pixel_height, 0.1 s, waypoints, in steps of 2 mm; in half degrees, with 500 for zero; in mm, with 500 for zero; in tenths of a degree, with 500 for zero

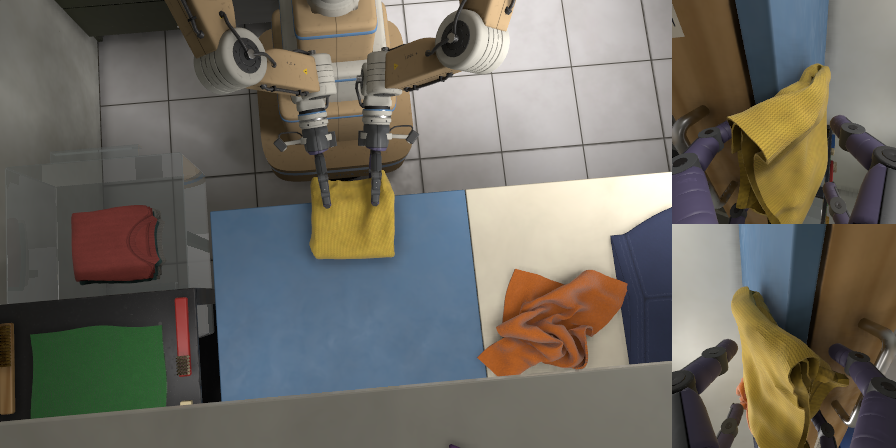R -20 1149 200, 15 32 -93, -6 95 32, 85, tips 0 -52 146, 0 50 146. L 81 1149 205, -3 32 -95, -1 -95 -32, 85, tips 0 52 146, 0 -50 146. Base. Camera 1972, 0 99 12, 100 0 0

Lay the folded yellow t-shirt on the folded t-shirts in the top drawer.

R325196411500500500487t500508500i500490500 L373194412500500500488t500492500i500508500 B500500500
